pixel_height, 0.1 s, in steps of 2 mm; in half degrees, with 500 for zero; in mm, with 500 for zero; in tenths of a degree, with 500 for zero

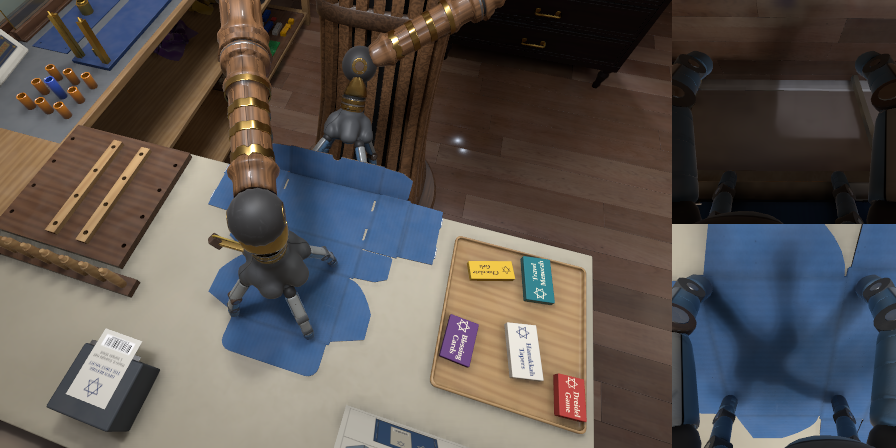R -118 737 260, 0 100 0, 88 0 47, 195, tips 0 -110 179, 110 0 178, 0 110 179, -110 1 179. L -2 823 590, -17 82 -55, 84 41 35, 195, tips 0 110 179, 110 0 179, 0 -110 179, -111 0 179. Base. Camera 1555, -1 88 48, 100 2 0

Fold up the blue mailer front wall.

R284284404500500500499t500502501i499499501m499499501r501500500 L339170382i500500500m499500499r500500500 B500500500
